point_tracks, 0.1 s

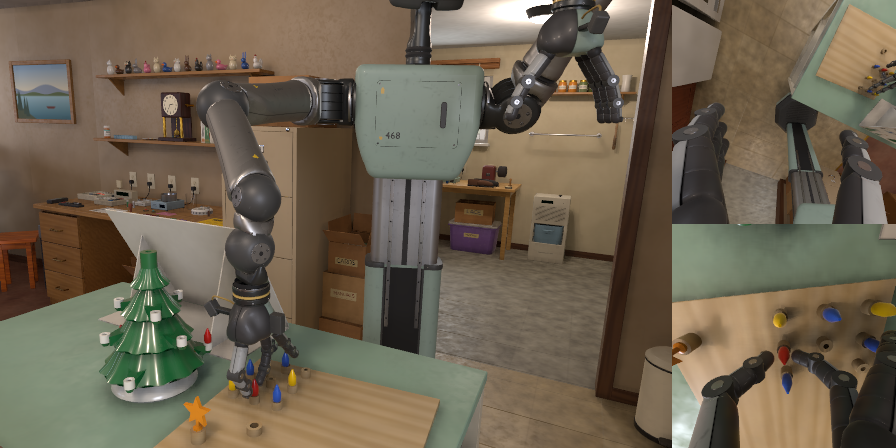R -138 265 792, -1 97 23, 40 -21 89, 19, tips 0 -21 144, 23 102 130, 0 16 146, -23 100 131. L 353 -176 743, -2 98 20, -100 -4 9, 126, tips 0 76 145, 23 -74 147, 0 -74 147, -23 -74 147. Base. Camera 471, 2 -98 -20
0: (251.1, 314.3, 0.765)
1: (246.4, 386.7, 0.775)
2: (259.3, 375.0, 0.810)
3: (0.000, -0.021, 0.144)
4: (0.023, 0.102, 0.130)
5: (0.000, 0.016, 0.146)
6: (-0.023, 0.100, 0.131)
10: (569.2, 29.8, 0.718)
11: (511.9, 109.8, 0.749)
12: (608.2, 111.8, 0.736)
13: (0.000, 0.076, 0.145)
14: (0.023, -0.074, 0.147)
15: (0.000, -0.074, 0.147)
16: (-0.023, -0.074, 0.147)
base: (0.000, 0.000, 0.000)

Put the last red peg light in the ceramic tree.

0: (250.7, 317.6, 0.767)
1: (246.9, 389.0, 0.779)
2: (258.0, 378.8, 0.809)
3: (0.000, -0.017, 0.144)
4: (0.023, 0.102, 0.129)
5: (0.000, 0.013, 0.147)
6: (-0.023, 0.103, 0.129)
10: (569.3, 29.8, 0.719)
11: (512.0, 109.8, 0.749)
12: (608.3, 111.8, 0.737)
